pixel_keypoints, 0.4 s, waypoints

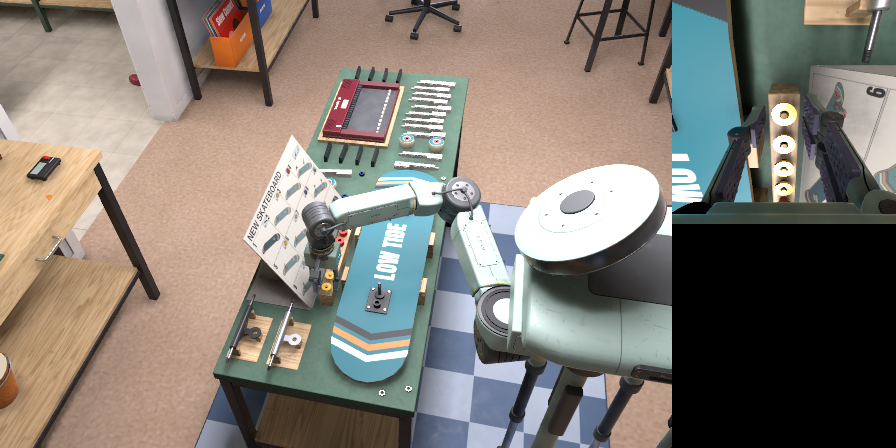R -26 160 1609, 6 69 72, -97 -13 21, 40. Base. Camera 1346, -7 -69 -72

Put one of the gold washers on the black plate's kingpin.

R486544500495588502484586498 B500500500
